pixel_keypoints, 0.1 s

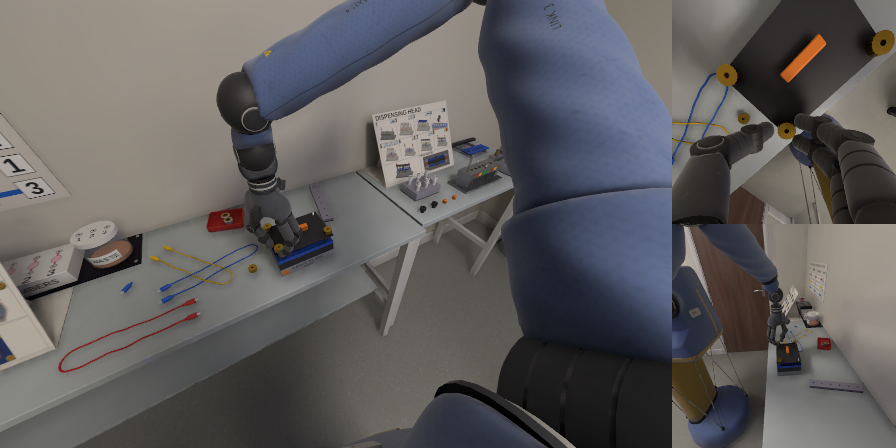R -156 54 649, 0 75 66, 95 22 -24, 24, tips 0 -24 176, 15 23 178, -15 22 178. Base. Camera 593, 0 -75 -66

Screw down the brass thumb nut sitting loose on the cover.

R432476497433530487447529507t500500500i500500500m500500500 B500500500
